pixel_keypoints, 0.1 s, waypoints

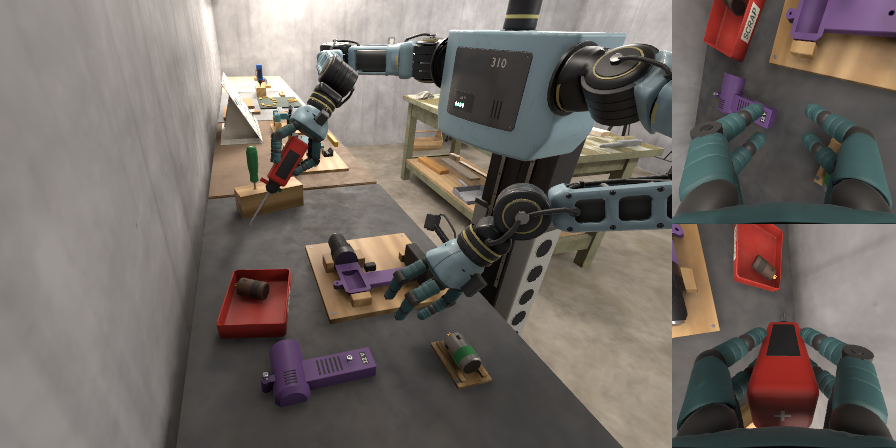R -110 -133 774, -52 85 3, -79 -47 -39, 33, tips 19 -25 130, 19 24 130, -19 24 130, -19 -27 130. L 117 128 568, -58 66 48, 74 16 66, 42, tips 19 29 131, 19 -29 131, -19 -29 131, -19 29 132. Base. Camera 489, 1 -87 -49

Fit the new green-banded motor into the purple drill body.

R477338499457415496442401503t499526489i500461479m500461479r500540480 L657562454608628467586627477i500500500m500500500r500500500 B500500500
